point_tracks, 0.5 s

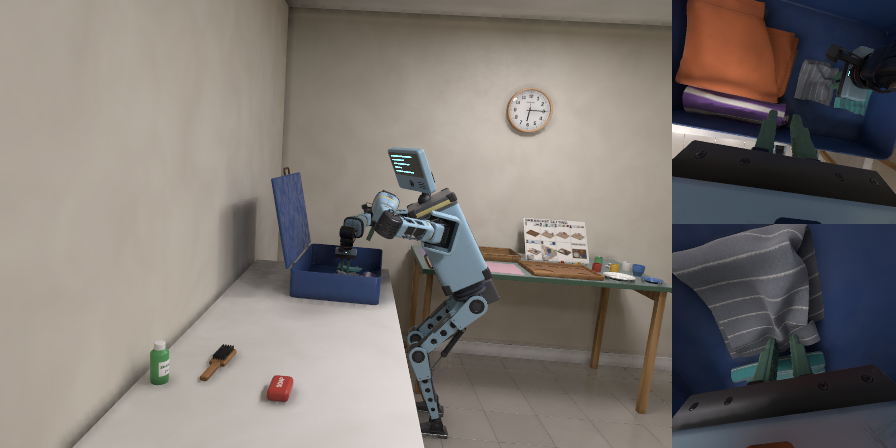R 46 250 2537, -7 98 16, -99 -9 11, 18. L 162 67 2333, -39 90 18, 12 -15 98, 20. Base. Camera 662, 6 -99 -16
0: (345.4, 247.9, 2.518)
1: (347.2, 270.3, 2.535)
2: (340.2, 269.6, 2.539)
10: (378.1, 214.4, 2.311)
11: (368.3, 235.9, 2.353)
12: (367.9, 237.3, 2.314)
base: (0.000, 0.000, 0.000)

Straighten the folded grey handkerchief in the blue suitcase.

0: (345.4, 248.5, 2.517)
1: (349.4, 271.0, 2.534)
2: (338.4, 270.0, 2.540)
10: (378.1, 214.5, 2.311)
11: (368.3, 235.9, 2.353)
12: (367.9, 237.4, 2.314)
